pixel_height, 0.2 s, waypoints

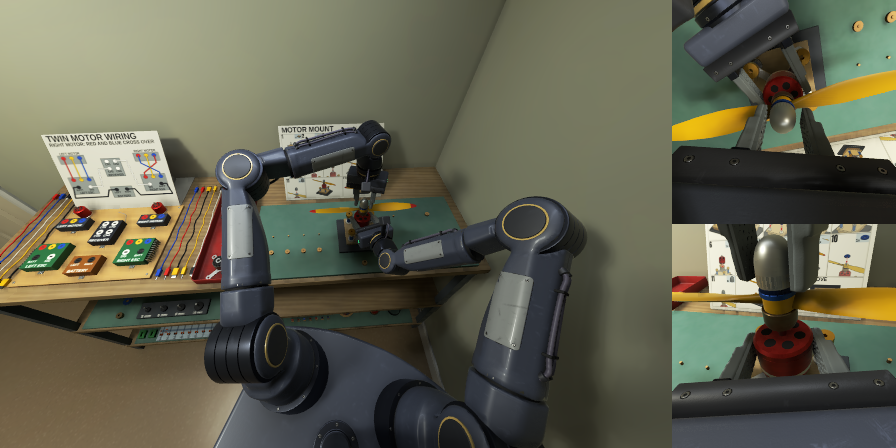R 90 601 500, -32 26 91, 94 0 33, 57. L 89 523 498, 0 100 0, -96 0 26, 37. Base. Head 20 52. Camera 716, 0 79 62, 100 0 0

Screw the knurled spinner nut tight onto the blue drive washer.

R361217115500500500490 L363202193500441500500 E499500
